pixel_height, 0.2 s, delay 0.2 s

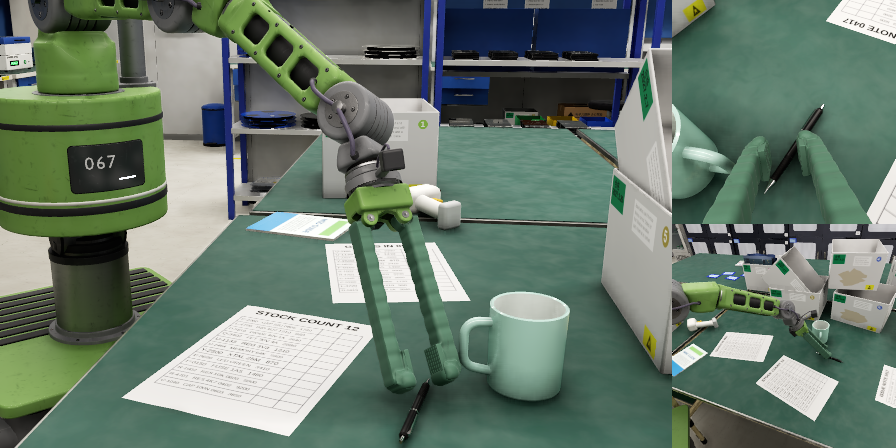R 96 381 743, 22 80 -55, -93 0 -38, 31. Camera 418, 0 27 96, 100 0 0

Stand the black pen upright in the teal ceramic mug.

R422383022499500499500
